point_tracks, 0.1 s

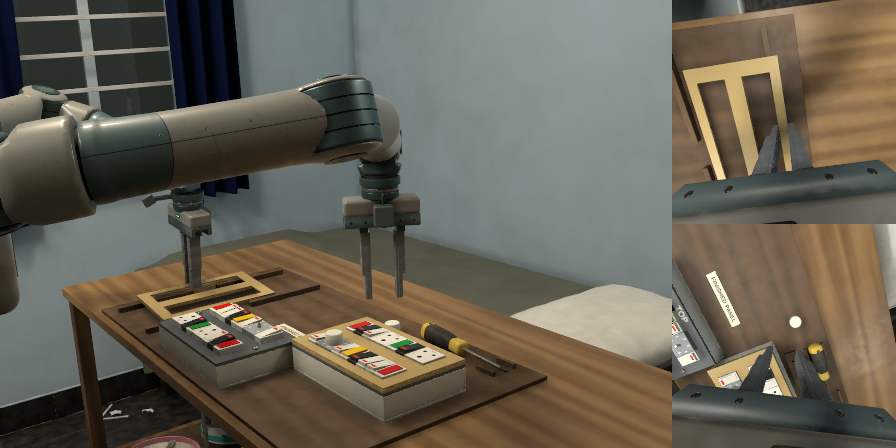R 83 115 1395, 5 97 22, 100 -6 5, 42. L -314 124 1753, 1 96 29, -55 -24 80, 16. Base. Camera 544, -6 -97 -23
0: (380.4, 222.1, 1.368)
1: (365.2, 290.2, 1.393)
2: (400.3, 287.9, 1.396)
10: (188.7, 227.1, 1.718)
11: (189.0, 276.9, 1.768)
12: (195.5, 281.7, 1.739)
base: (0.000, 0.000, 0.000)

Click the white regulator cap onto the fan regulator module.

0: (385.8, 237.1, 1.426)
1: (371.9, 301.7, 1.455)
2: (405.8, 300.1, 1.452)
10: (186.9, 210.8, 1.699)
11: (187.4, 262.1, 1.745)
12: (193.2, 265.7, 1.722)
